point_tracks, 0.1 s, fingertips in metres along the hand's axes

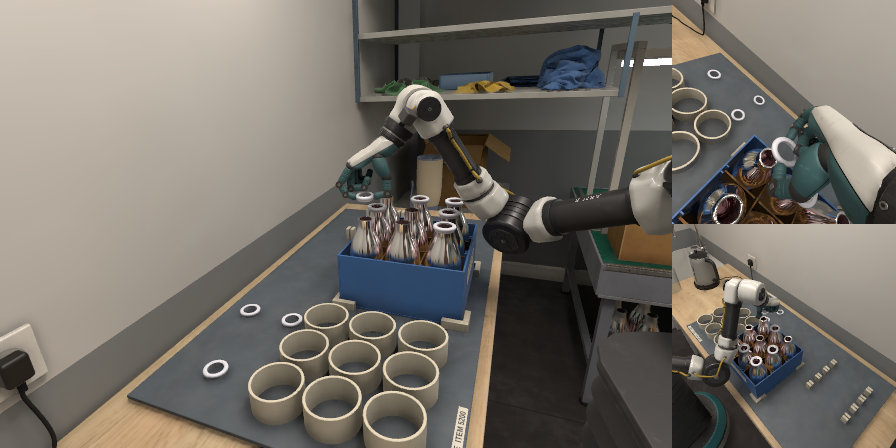R 62 -47 855, 3 98 21, -99 0 15, 20, tips 17 22 106, 17 72 107, 6 43 72, -10 41 64, -21 40 58. Base. Camera 1409, -5 -93 -36
0: (363.3, 143.1, 0.830)
1: (373.8, 200.7, 0.852)
2: (354.9, 200.9, 0.858)
3 thumb: (0.017, 0.022, 0.106)
4 index: (0.017, 0.072, 0.107)
5 middle: (0.006, 0.043, 0.072)
6 ring: (-0.010, 0.041, 0.064)
7 little: (-0.021, 0.040, 0.058)
base: (0.000, 0.000, 0.000)

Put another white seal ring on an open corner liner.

0: (362.9, 143.3, 0.829)
1: (373.3, 201.0, 0.852)
2: (354.6, 201.1, 0.858)
3 thumb: (0.016, 0.022, 0.106)
5 middle: (0.006, 0.044, 0.072)
